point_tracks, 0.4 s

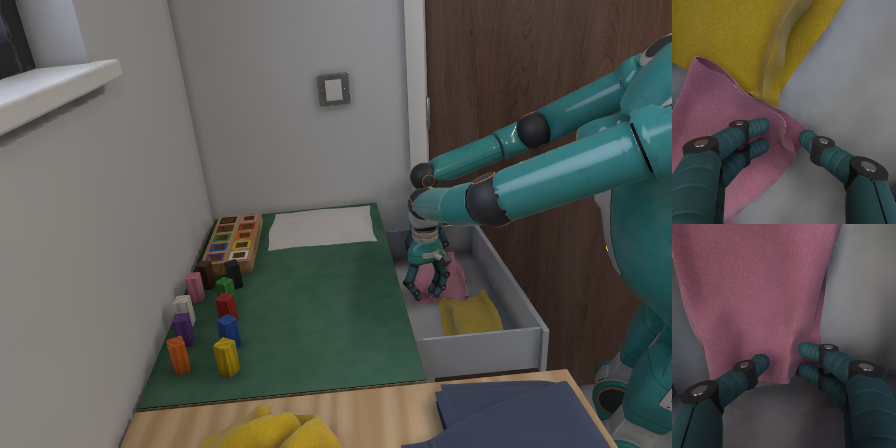R 249 91 1486, 10 91 41, -99 8 7, 28, tips 0 -23 146, 12 22 146, -12 22 146. L 220 166 1322, 9 91 41, -89 26 -39, 28, tips 0 23 145, 12 -22 146, -12 -22 147. Base. Camera 1415, -10 -91 -41
0: (424.5, 216.3, 1.436)
1: (434.6, 255.5, 1.484)
2: (416.9, 256.8, 1.487)
3: (0.000, -0.023, 0.146)
4: (0.012, 0.022, 0.146)
5: (-0.012, 0.022, 0.146)
10: (424.4, 247.3, 1.272)
11: (417.2, 294.0, 1.312)
12: (433.3, 288.0, 1.331)
13: (0.000, 0.023, 0.145)
14: (0.012, -0.022, 0.146)
15: (-0.012, -0.022, 0.147)
base: (0.000, 0.000, 0.000)

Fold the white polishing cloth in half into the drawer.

0: (423.9, 216.3, 1.436)
1: (434.1, 255.5, 1.484)
2: (416.2, 256.8, 1.487)
4: (0.012, 0.022, 0.147)
5: (-0.012, 0.022, 0.147)
10: (424.0, 247.1, 1.273)
11: (416.8, 293.9, 1.313)
12: (433.1, 287.8, 1.331)
14: (0.012, -0.023, 0.147)
